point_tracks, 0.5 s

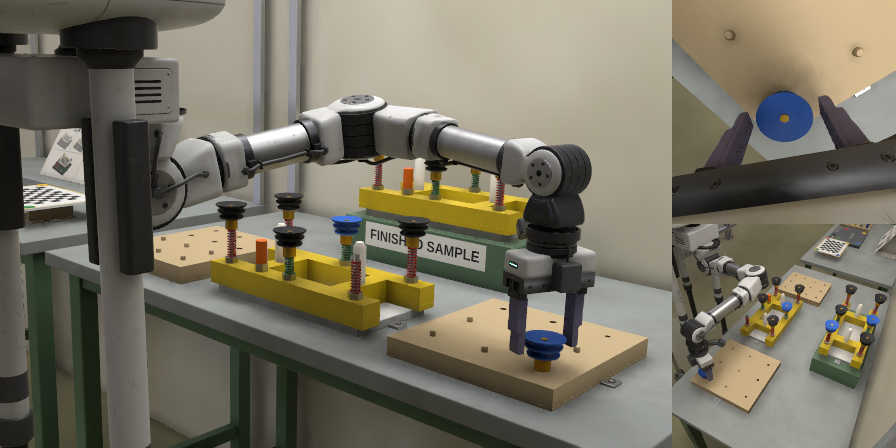R 273 152 1103, -2 98 21, 92 -6 39, 74. Base. Camera 407, 2 -98 -21
0: (550.0, 250.0, 1.079)
1: (513.1, 343.0, 1.085)
2: (572.0, 334.9, 1.122)
base: (0.000, 0.000, 0.000)

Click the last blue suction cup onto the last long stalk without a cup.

0: (550.1, 250.0, 1.079)
1: (530.9, 340.6, 1.096)
2: (555.0, 337.3, 1.111)
